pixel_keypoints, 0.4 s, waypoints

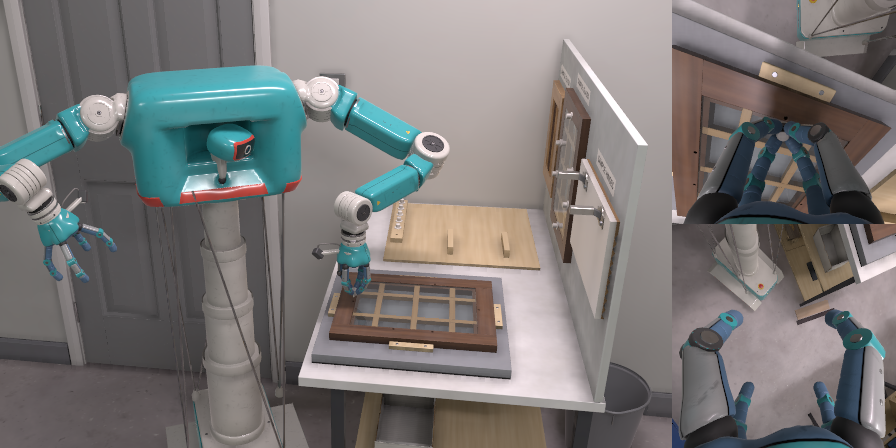R -525 79 1529, 39 75 53, 25 47 -85, 112, tips 0 -63 123, 63 0 123, 0 62 123, -63 0 123. L 44 157 1793, 2 90 43, -84 -22 50, 8, tips 0 10 123, 12 0 124, 0 -12 124, -12 0 124. Base. Camera 1769, -1 -91 -41

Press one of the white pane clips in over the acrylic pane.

R216490500251530502249580498t500500500i500500500m500500500r500500500 L514532505513595502520599504t500487493i478500486m501522486r521500486 B500500500
